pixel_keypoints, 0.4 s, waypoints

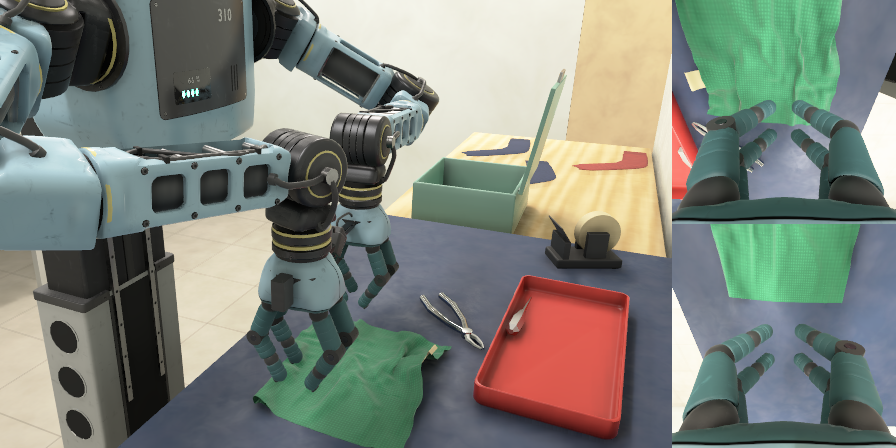R -35 152 659, -1 94 35, 92 15 -37, 22, tips 19 -19 131, 19 19 131, -19 19 131, -19 -19 131. L 32 96 875, -1 94 35, -91 -15 38, 16, tips 19 16 131, 19 -16 131, -19 -16 131, -19 16 131. Base. Camera 485, 1 -94 -35

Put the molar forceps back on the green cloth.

R465556501448699502486715500i500500499m500500500r500500500 L557432540545543537564549540i500500500m500500500r500500500 B500500500
